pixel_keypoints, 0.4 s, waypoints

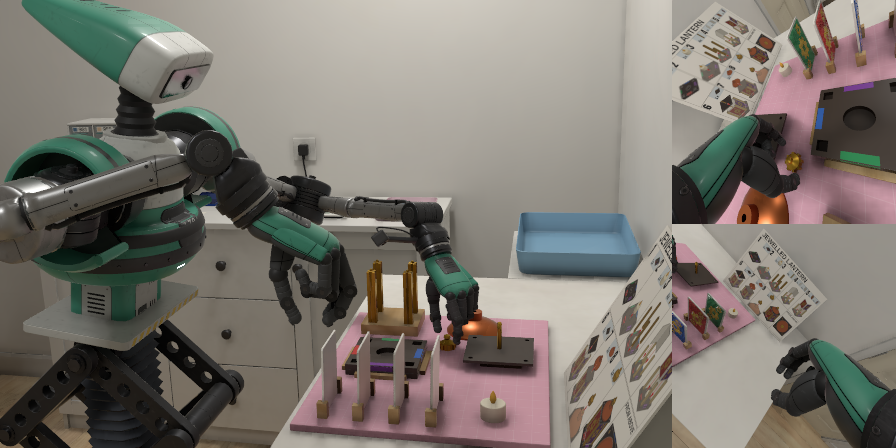R -28 104 936, 4 97 24, 100 -4 0, 24, tips 15 27 124, 23 66 125, 6 66 125, -10 40 66, -22 39 60. L 201 194 1446, 5 97 24, -42 -19 89, 30, tips 15 -16 125, 15 -78 125, 6 -43 74, -10 -40 66, -21 -39 59. Base. Camera 585, -4 -97 -24

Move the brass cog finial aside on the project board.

R470482500455631500496629500t500500500i501500500m500500500r500500500l500500500 L610578504605667499616677508t500491500i500509500m500500500r500500500l501500500 B500500500
